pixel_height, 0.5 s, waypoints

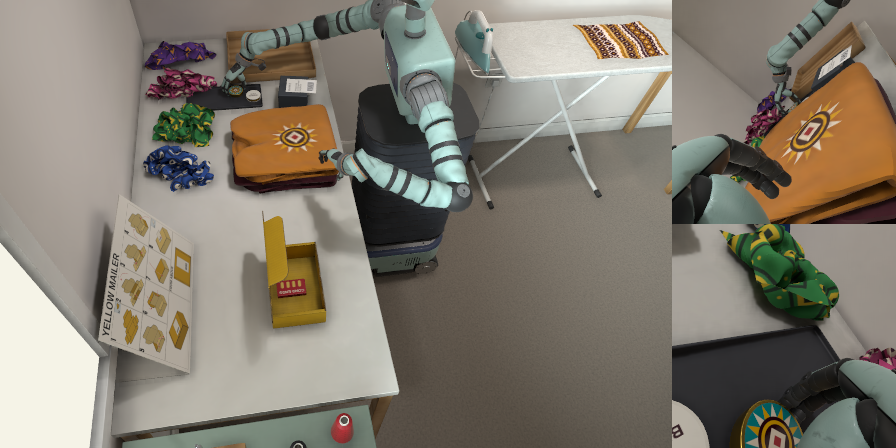R -339 1349 1617, 0 100 0, -87 0 -49, 50, tips 13 8 105, 18 71 106, 4 70 105. L 36 1196 1083, -16 97 20, 60 26 -75, 60, tips 13 -3 104, 18 -75 106, 3 -76 105. Base. Camera 1368, 3 81 59, 100 -4 0

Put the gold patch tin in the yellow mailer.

R233071120499500500485t502526495i499483498m500490498 L331168172500500500501t500500500i500500500m500500500 B500500500
